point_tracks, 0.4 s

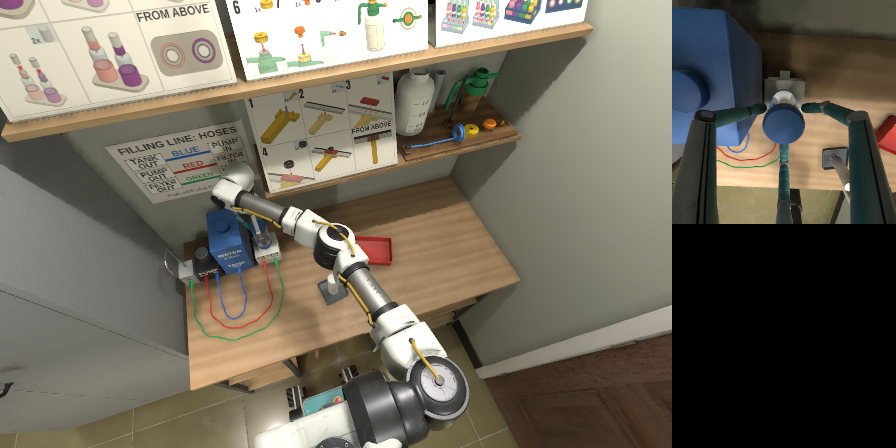R -293 17 1140, 0 54 84, 99 14 -9, 61, tips 0 -37 200, 32 18 199, -32 19 200. Camera 2015, 0 -54 -84
0: (250.3, 209.1, 1.039)
1: (247.6, 226.0, 1.143)
2: (268.1, 228.9, 1.136)
3: (0.000, -0.037, 0.200)
4: (0.032, 0.018, 0.199)
5: (-0.032, 0.019, 0.200)

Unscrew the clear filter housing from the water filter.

0: (250.3, 209.2, 1.038)
1: (250.4, 226.7, 1.141)
2: (265.3, 228.2, 1.138)
3: (0.000, -0.018, 0.196)
4: (0.010, 0.005, 0.194)
5: (-0.009, 0.006, 0.194)
